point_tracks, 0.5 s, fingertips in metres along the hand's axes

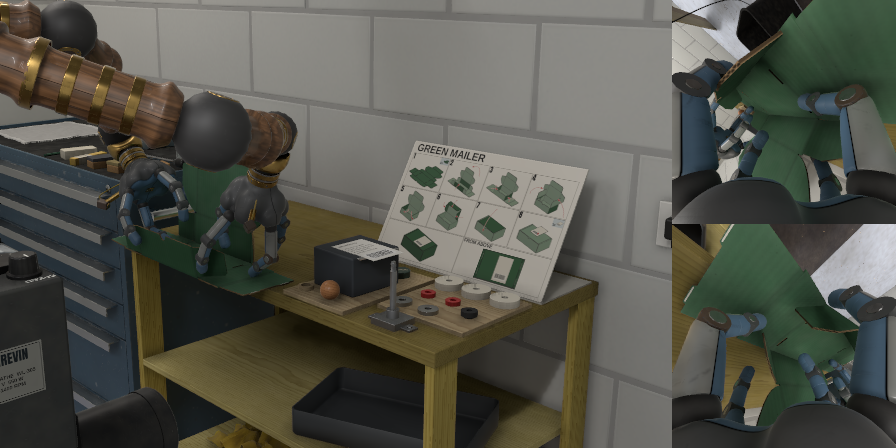R -191 61 1774, -28 80 53, -64 -57 51, 75, tips 0 -47 179, 90 0 179, 0 47 179, -89 0 179. L -353 10 1942, 52 79 -33, -47 59 66, 71, tips 0 40 176, 95 1 180, 0 -50 179, -66 -4 179. Base. Camera 573, 0 -96 -27
0: (253.2, 204.8, 1.711)
1: (253.2, 267.9, 1.750)
2: (225.2, 240.1, 1.799)
3 thumb: (0.000, -0.047, 0.179)
4 index: (0.090, 0.000, 0.179)
5 middle: (0.000, 0.047, 0.179)
6 ring: (-0.089, 0.000, 0.179)
10: (147.7, 184.8, 1.982)
11: (165.6, 239.4, 1.972)
12: (180.2, 215.1, 1.913)
13 thumb: (0.000, 0.040, 0.176)
14 index: (0.095, 0.001, 0.180)
15 middle: (0.000, -0.050, 0.179)
16 ring: (-0.066, -0.004, 0.179)
base: (0.000, 0.000, 0.000)

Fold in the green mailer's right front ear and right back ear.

0: (253.3, 207.7, 1.712)
1: (254.0, 271.9, 1.749)
2: (223.6, 240.9, 1.802)
3 thumb: (0.000, -0.055, 0.180)
4 index: (0.089, 0.000, 0.179)
5 middle: (0.000, 0.048, 0.179)
10: (148.4, 185.4, 1.982)
11: (165.6, 240.9, 1.974)
12: (181.2, 214.5, 1.909)
13 thumb: (0.000, 0.048, 0.181)
14 index: (0.087, 0.007, 0.180)
16 ring: (-0.071, 0.004, 0.180)
